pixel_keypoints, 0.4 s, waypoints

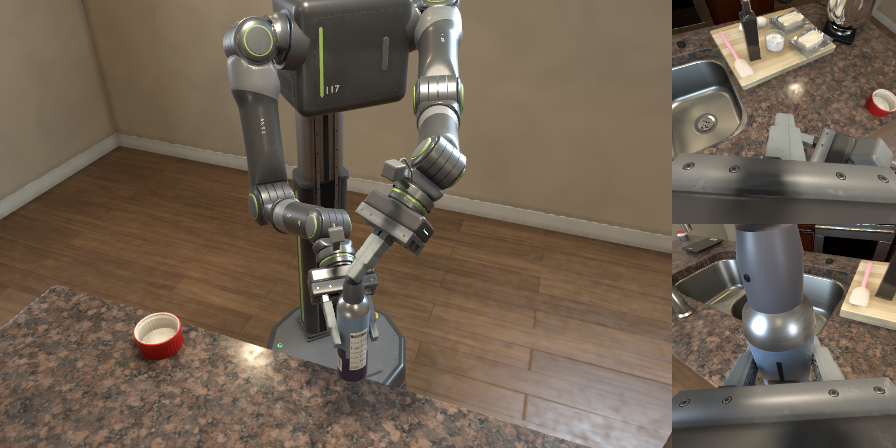R 31 182 870, 21 85 -49, -97 14 -19, 51. L 31 72 808, -60 79 -6, -63 -43 65, 0. Camera 1726, 0 -82 -57

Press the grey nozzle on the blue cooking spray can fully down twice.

R502561496537653492499664494 L566469498515558504525570500
